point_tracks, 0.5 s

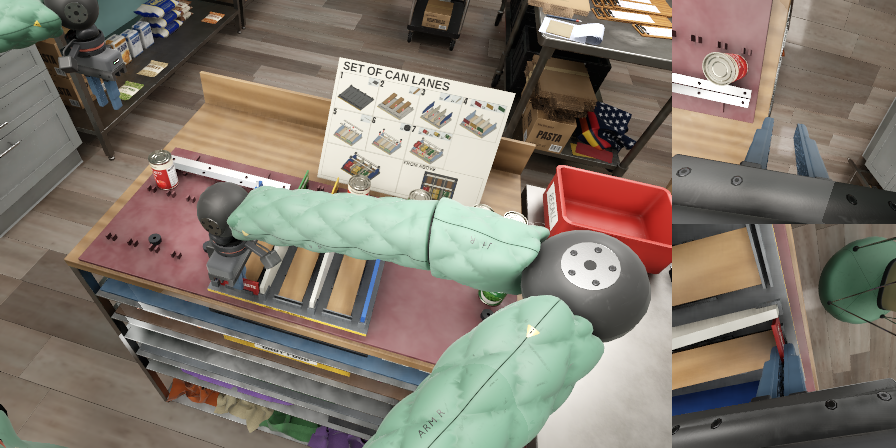R -192 113 824, -7 66 75, -27 71 -65, 3. L -512 -277 942, -7 66 75, -96 -25 13, 26. Camera 756, 7 -66 -75
0: (231.1, 242.6, 0.734)
1: (240.7, 275.6, 0.832)
2: (235.8, 284.9, 0.817)
10: (88.6, 48.9, 0.852)
11: (99.6, 98.3, 0.945)
12: (117.6, 102.5, 0.939)

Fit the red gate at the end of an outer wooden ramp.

0: (230.9, 243.2, 0.733)
1: (242.3, 272.8, 0.837)
2: (233.8, 289.0, 0.811)
10: (88.4, 48.9, 0.851)
11: (99.4, 98.3, 0.944)
12: (117.4, 102.5, 0.938)
